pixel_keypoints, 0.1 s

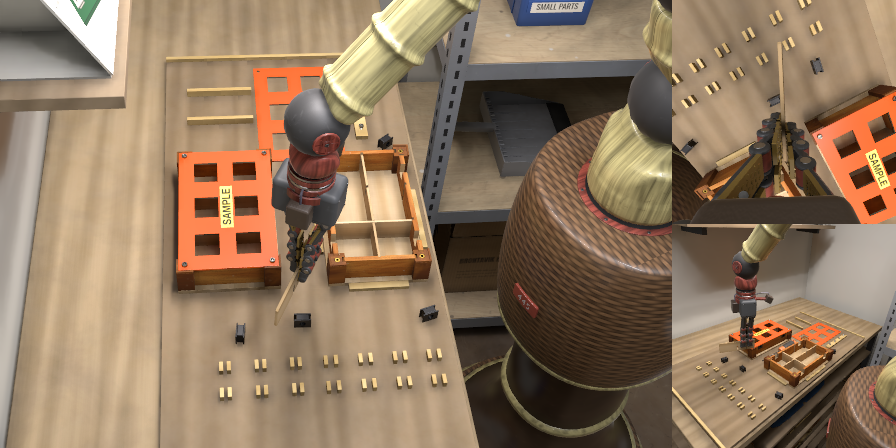R -49 55 1367, -10 65 76, -94 -32 15, 3. Base. Camera 1208, 5 -65 -75

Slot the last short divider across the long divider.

R493435524491519523480509525 B500500500
